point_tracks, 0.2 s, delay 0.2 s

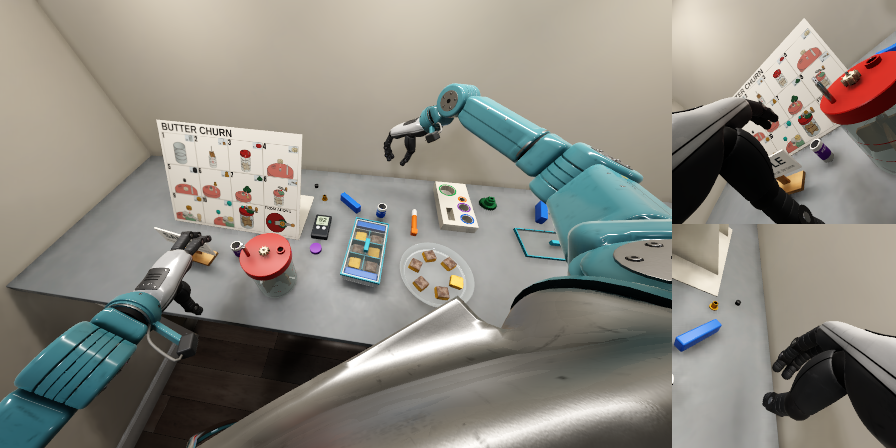R 188 -202 694, 0 62 78, -73 -53 43, 28, tips 15 26 124, 24 68 125, 7 69 125. L -277 102 465, -2 25 97, 6 97 -25, 96, tips 16 25 116, 21 -119 116, 4 -119 117. Base. Head -27 51. Camera 570, 0 -62 -78
0: (405.2, 119.8, 0.600)
1: (402.4, 161.1, 0.684)
2: (389.4, 154.7, 0.704)
3: (0.015, 0.026, 0.124)
4: (0.024, 0.068, 0.125)
5: (0.007, 0.069, 0.125)
10: (159.0, 269.3, 0.349)
11: (199.0, 301.7, 0.450)
12: (204.2, 244.6, 0.479)
13: (0.016, 0.025, 0.116)
14: (0.021, -0.119, 0.116)
15: (0.004, -0.119, 0.117)
base: (0.000, 0.000, 0.000)
head: (-0.463, 0.898)

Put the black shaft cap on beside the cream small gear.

0: (404.6, 119.9, 0.600)
1: (402.0, 161.1, 0.684)
2: (388.9, 154.8, 0.704)
10: (158.5, 269.4, 0.350)
11: (198.7, 301.8, 0.451)
12: (203.8, 244.7, 0.480)
13: (0.015, 0.026, 0.115)
14: (0.021, -0.120, 0.116)
base: (0.039, 0.054, 0.041)
